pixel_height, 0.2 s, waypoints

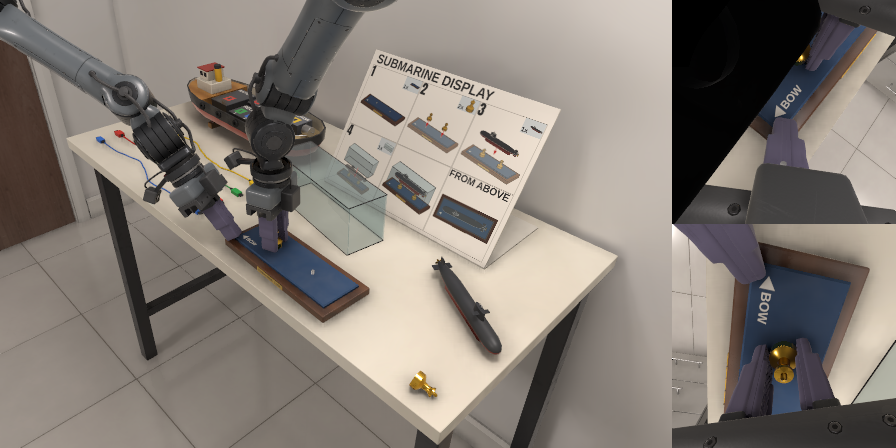R -97 599 813, 0 100 0, 42 0 91, 25. L -180 603 839, 55 82 -17, -30 0 -95, 0. Base. Camera 636, 1 57 82, 100 -2 0

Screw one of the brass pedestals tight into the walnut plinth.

R274238038500540500475 L231233028500500500500 B500500500
